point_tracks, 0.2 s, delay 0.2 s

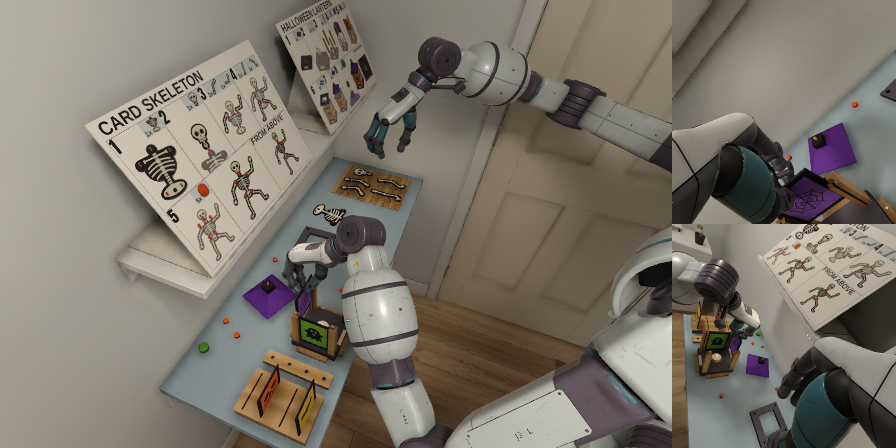R 149 -206 1004, -3 73 68, -92 25 -30, 45, tips 21 25 153, 30 90 155, 6 91 154. L -82 161 944, -17 83 53, 92 32 -22, 0, tips 21 -48 152, 34 -65 154, 8 -66 154. Base. Camera 958, 3 -73 -69
0: (395.6, 106.0, 0.922)
1: (399.7, 145.5, 1.013)
2: (379.1, 149.9, 0.994)
3: (0.021, 0.025, 0.153)
4: (0.030, 0.090, 0.155)
5: (0.006, 0.091, 0.154)
10: (309.1, 248.3, 0.880)
11: (306.5, 286.9, 0.941)
12: (299.5, 284.1, 0.946)
13: (0.021, -0.048, 0.152)
14: (0.034, -0.065, 0.154)
15: (0.008, -0.066, 0.154)
base: (0.000, 0.000, 0.000)

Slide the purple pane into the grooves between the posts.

0: (395.5, 106.1, 0.922)
1: (399.8, 145.6, 1.014)
2: (379.0, 150.0, 0.994)
5: (0.006, 0.090, 0.154)
10: (309.5, 260.7, 0.911)
11: (306.9, 297.2, 0.972)
12: (300.0, 294.4, 0.977)
13: (0.023, -0.068, 0.145)
14: (0.031, -0.055, 0.149)
15: (0.008, -0.057, 0.149)
